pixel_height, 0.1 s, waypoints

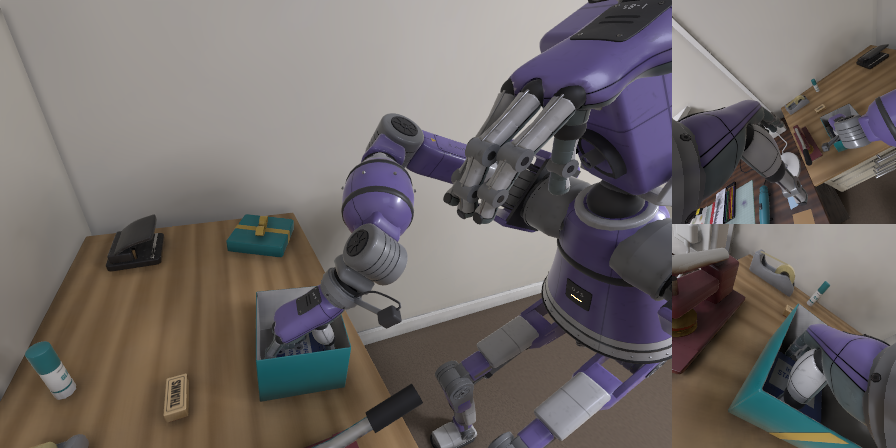R -24 447 305, 0 100 0, -98 0 -22, 57, tips 15 -2 124, 15 96 126, 6 44 70, -10 40 63. L 161 97 240, 0 100 0, 93 0 37, 96, tips 15 12 123, 21 -106 124, 4 -106 125, -13 -107 122. Camera 465, 4 52 86, 100 -8 0

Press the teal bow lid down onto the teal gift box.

R299358023500501499501t500500500i500501500m500500504r500500503 L513188368
